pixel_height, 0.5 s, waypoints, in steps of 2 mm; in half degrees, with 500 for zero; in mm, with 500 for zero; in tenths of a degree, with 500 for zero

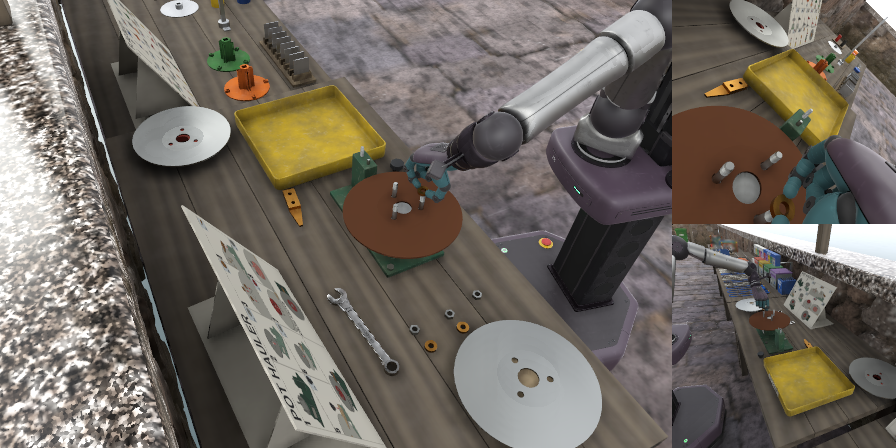R 179 742 778, -1 100 2, -61 -2 79, 8, tips 18 30 106, 18 63 108, 6 45 63, -10 43 56, -22 42 51. Base. Camera 1674, 1 73 68, 100 -1 0

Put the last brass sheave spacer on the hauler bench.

R450205475500458500492t500502499i501496498m500499502r500500502l501500501 B500500500
